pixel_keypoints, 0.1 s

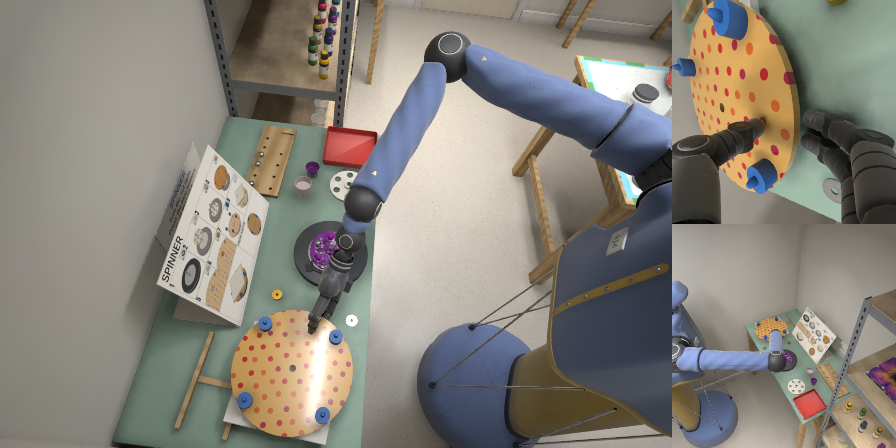R -50 264 1087, -33 87 36, 31 -26 91, 44, tips 0 -34 177, 15 32 178, -15 32 178. Base. Camera 1114, 6 -52 -85

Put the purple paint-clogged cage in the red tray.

R495588493477650498487629503t500497500i500504500m500504500 B500500500
